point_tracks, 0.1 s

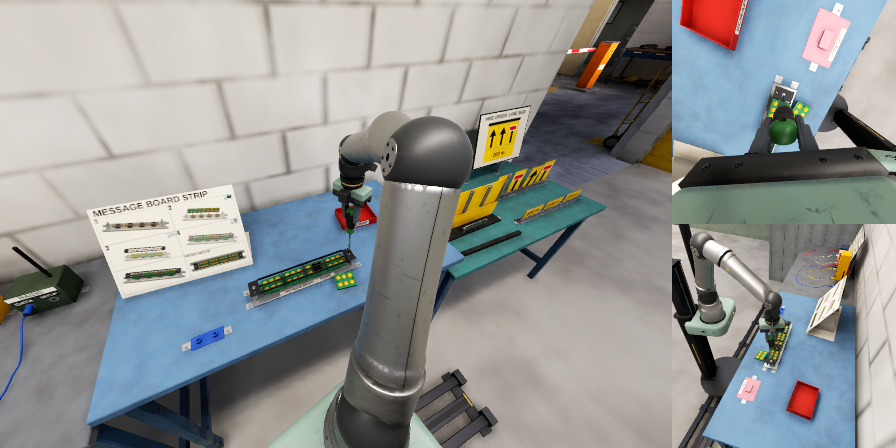R 47 -24 768, 1 75 66, 76 42 -49, 31. Base. Camera 713, 0 -75 -66
0: (351.0, 183.3, 0.689)
1: (343.6, 212.4, 0.781)
2: (356.2, 218.9, 0.756)
base: (0.000, 0.000, 0.000)

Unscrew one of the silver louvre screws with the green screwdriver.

0: (350.7, 182.4, 0.687)
1: (346.7, 211.5, 0.780)
2: (353.0, 218.7, 0.752)
